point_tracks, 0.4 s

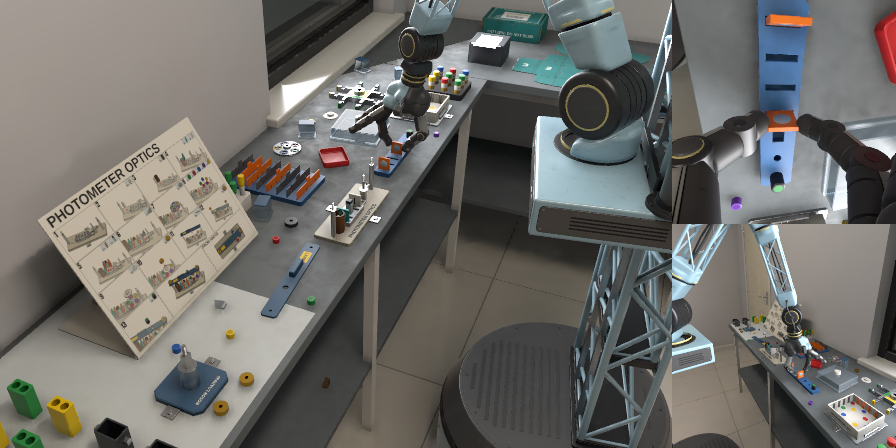R 162 -218 1763, -15 76 63, -89 -38 24, 25, tips 0 -26 175, 30 118 163, 0 22 177, -30 120 161. Base. Camera 888, -1 -82 -58
0: (406.2, 100.7, 1.687)
1: (404.2, 143.5, 1.757)
2: (388.6, 137.7, 1.768)
3: (0.000, -0.026, 0.175)
4: (0.030, 0.118, 0.163)
5: (0.000, 0.022, 0.177)
6: (-0.030, 0.120, 0.161)
base: (0.000, 0.000, 0.000)

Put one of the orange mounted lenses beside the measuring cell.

0: (406.7, 91.8, 1.673)
1: (402.0, 134.4, 1.745)
2: (391.5, 130.5, 1.753)
3: (0.000, -0.015, 0.172)
4: (0.030, 0.106, 0.171)
5: (0.000, 0.007, 0.172)
6: (-0.030, 0.107, 0.170)
